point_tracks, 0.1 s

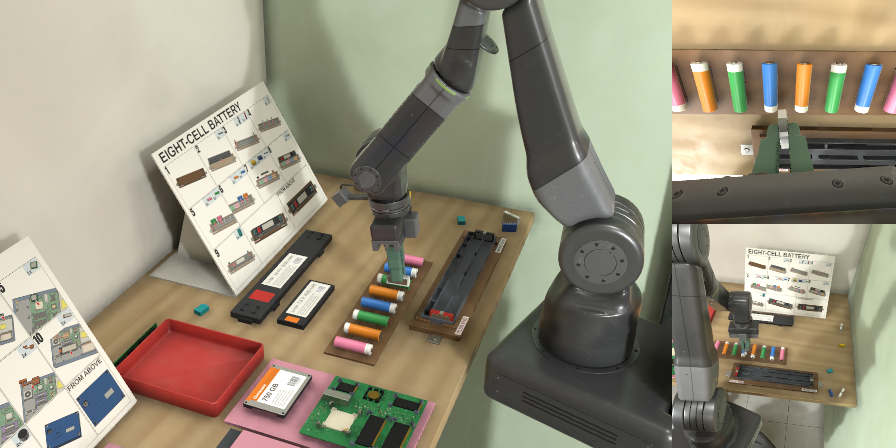R 109 85 1414, 14 89 44, 28 -46 84, 9. Base. Camera 842, -1 -87 -49
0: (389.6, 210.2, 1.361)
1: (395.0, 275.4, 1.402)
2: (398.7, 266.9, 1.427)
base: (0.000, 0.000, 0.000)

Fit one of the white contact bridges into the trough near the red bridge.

0: (422.9, 210.7, 1.372)
1: (427.3, 274.4, 1.416)
2: (430.2, 268.7, 1.433)
